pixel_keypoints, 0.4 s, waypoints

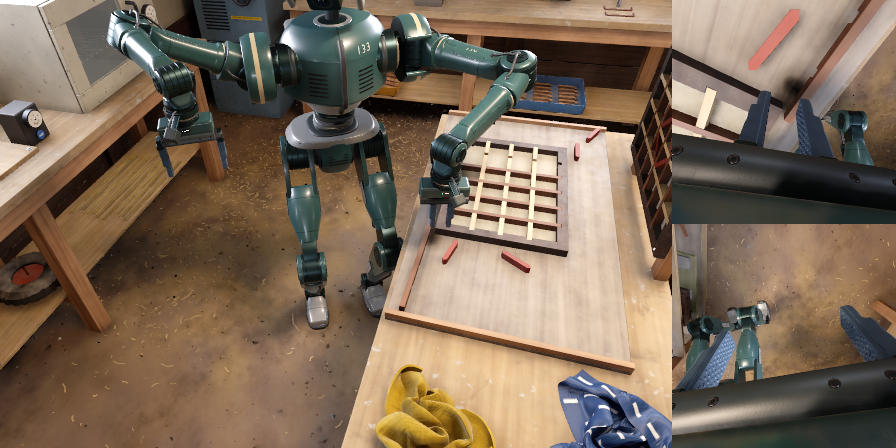R -313 -130 1138, 5 75 66, -98 17 -12, 110. L 257 -6 1241, 5 74 67, -100 1 7, 28. Base. Camera 1715, -5 -74 -67

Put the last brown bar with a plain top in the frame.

R349343500390406500333420500 L585470472573525477592531468 B500500500
